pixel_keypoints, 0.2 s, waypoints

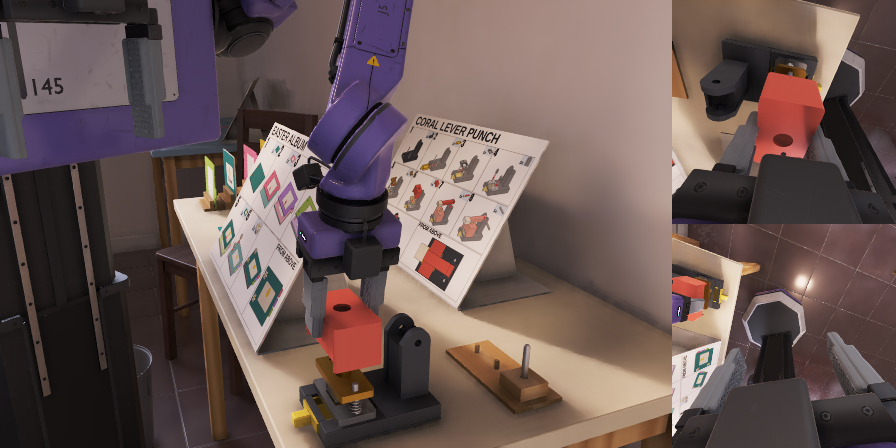R -182 -68 409, 1 95 30, -63 24 -74, 94. L 6 101 616, -6 88 47, -93 12 -34, 53. Base. Camera 1190, -1 -95 -30

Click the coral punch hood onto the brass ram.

R224112501 L514510506479659510532643504 B500500500
